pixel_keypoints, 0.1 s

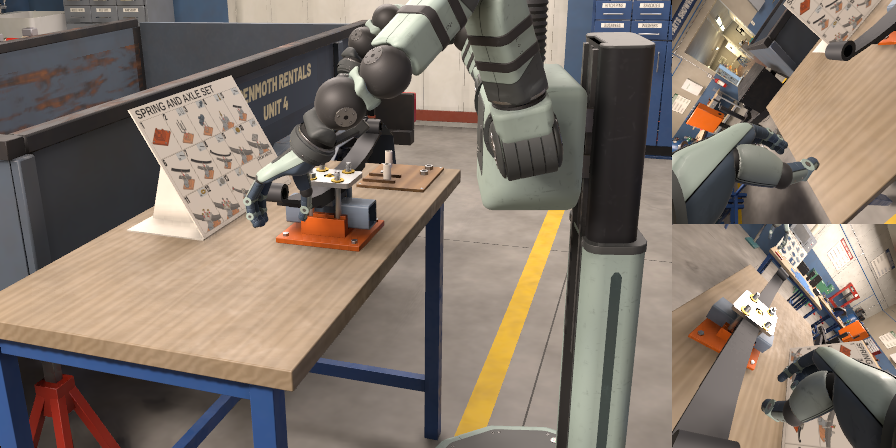R 9 -216 1805, 1 95 31, -67 23 -70, 17, tips 12 19 104, 13 60 105, 5 37 62, -8 34 55. L -74 -8 1181, 3 94 34, 94 9 -34, 40, tips 37 -22 103, 17 -75 105, 6 -75 107, -11 -74 102. Base. Camera 1388, -3 -94 -34

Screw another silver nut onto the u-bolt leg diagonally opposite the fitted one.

R508267528513343530504348526t500500500i500500500m500500500r500499499 L444371500466493501431488499t500500500i500501500m500501500r500499500 B500500500
